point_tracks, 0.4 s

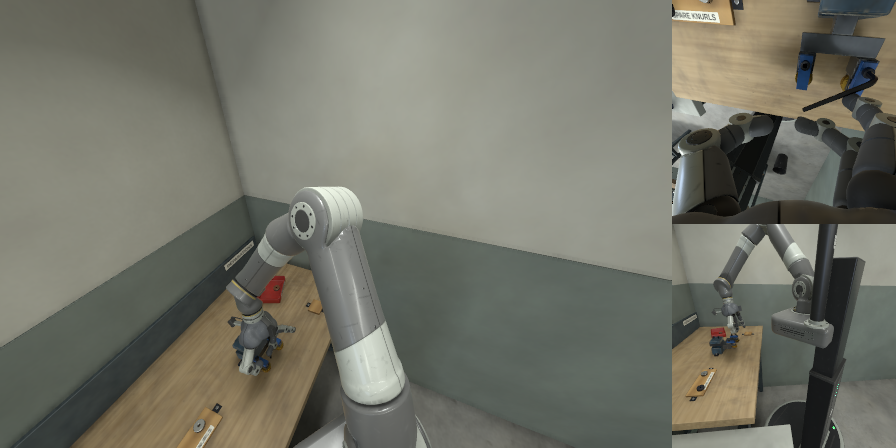R -230 441 726, 8 94 33, 35 -34 87, 26, tips 0 -26 156, 30 84 176, 0 24 161, -30 126 155. Base. Camera 936, 0 -83 -56
0: (256.6, 330.2, 0.686)
1: (259.5, 365.4, 0.706)
2: (268.4, 353.1, 0.746)
3: (0.000, -0.026, 0.156)
4: (0.030, 0.084, 0.176)
5: (0.000, 0.024, 0.161)
6: (-0.030, 0.126, 0.155)
base: (0.000, 0.000, 0.000)

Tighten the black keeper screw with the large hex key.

0: (240.8, 321.5, 0.711)
1: (244.0, 355.8, 0.731)
2: (253.4, 344.4, 0.771)
3: (0.000, -0.026, 0.158)
4: (0.030, 0.072, 0.180)
base: (0.000, 0.000, 0.001)
